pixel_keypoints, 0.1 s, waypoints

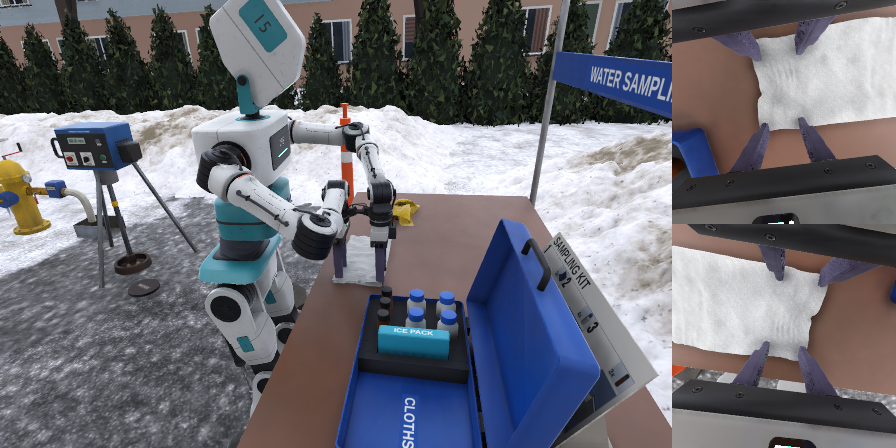R 16 140 1234, 5 91 41, -20 41 -89, 54. L 138 148 1201, 6 91 41, 19 -41 89, 54. Base. Camera 667, -5 -91 -42

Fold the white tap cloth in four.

R502516503506558503502576503 L543521503545563503543583504 B500500500
